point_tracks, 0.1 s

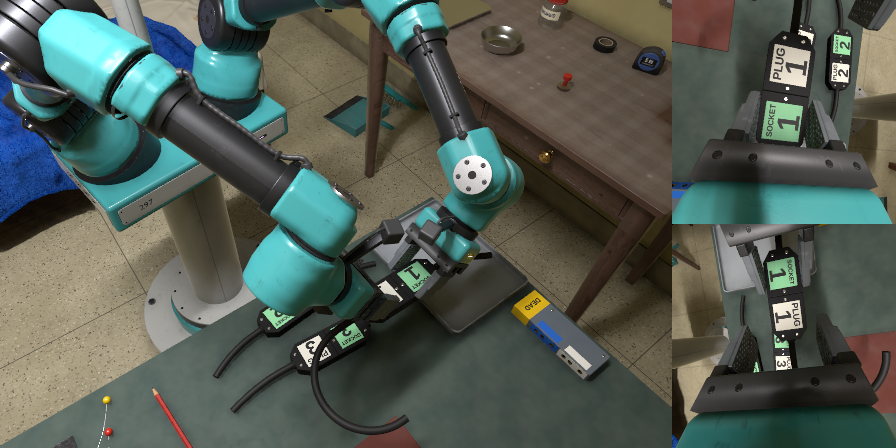R 45 89 747, 53 19 83, 58 63 -52, 73. L 120 83 816, -57 77 30, -58 -63 52, 55. Camera 1621, 0 -64 -77
0: (320.8, 276.1, 0.648)
1: (347.5, 263.4, 0.771)
2: (387.2, 308.3, 0.723)
10: (460.6, 217.1, 0.780)
11: (396.4, 260.2, 0.835)
12: (427.6, 292.8, 0.797)

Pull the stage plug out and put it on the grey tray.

0: (324.2, 278.5, 0.654)
1: (350.7, 264.7, 0.777)
2: (390.3, 309.3, 0.729)
10: (461.0, 217.0, 0.779)
11: (398.7, 262.2, 0.832)
12: (425.7, 290.4, 0.799)
